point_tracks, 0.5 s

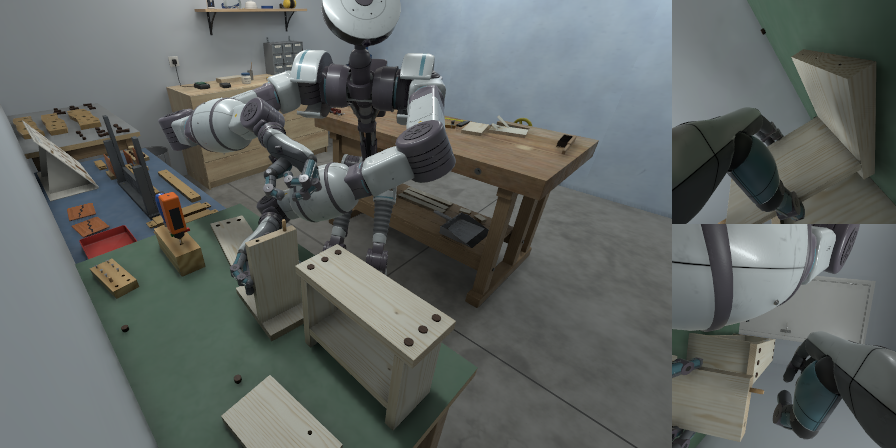R -105 -54 725, -18 85 -50, 96 4 -28, 7, tips 24 39 133, 26 77 136, 8 54 93. L -140 116 798, 58 47 -67, 81 -32 49, 106, tips 21 1 154, 29 -126 155, 5 -125 155. Base. Camera 646, 0 -85 -53
0: (298.5, 155.0, 0.786)
1: (279.6, 197.5, 0.729)
2: (291.2, 197.7, 0.722)
3: (0.024, 0.039, 0.133)
4: (0.026, 0.077, 0.136)
5: (0.008, 0.054, 0.093)
10: (252.6, 246.7, 0.878)
11: (298.0, 263.0, 0.828)
12: (248.9, 284.3, 0.767)
13: (0.021, 0.001, 0.154)
14: (0.029, -0.126, 0.155)
15: (0.005, -0.125, 0.155)
base: (0.000, 0.000, 0.000)

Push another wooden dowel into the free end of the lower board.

0: (295.4, 143.6, 0.729)
1: (280.5, 198.2, 0.718)
2: (291.7, 199.1, 0.709)
3: (0.025, 0.039, 0.134)
10: (252.7, 247.2, 0.878)
11: (295.2, 264.7, 0.825)
12: (251.9, 283.5, 0.771)
13: (0.023, -0.043, 0.152)
14: (0.028, -0.102, 0.159)
15: (0.006, -0.106, 0.155)
